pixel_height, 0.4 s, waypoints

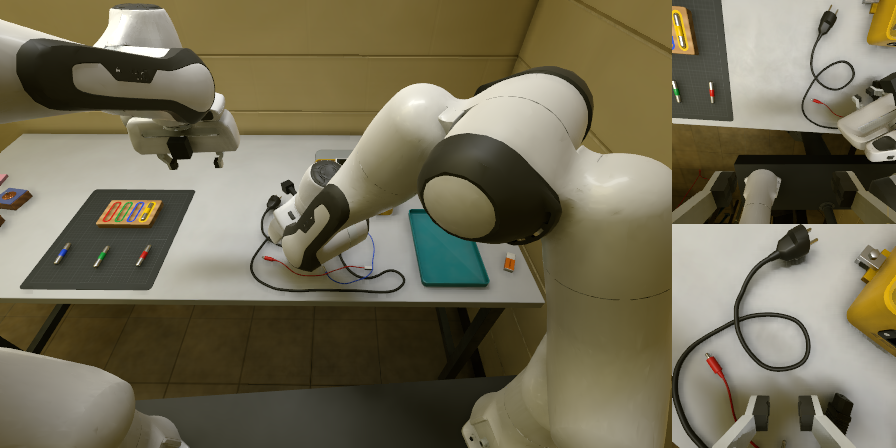R -88 648 608, -26 90 35, 80 0 60, 24. L -294 420 578, 0 100 0, 100 0 6, 80. Camera 735, 0 72 69, 100 0 0

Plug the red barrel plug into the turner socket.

R272239080498458499500 L194162315500500500500
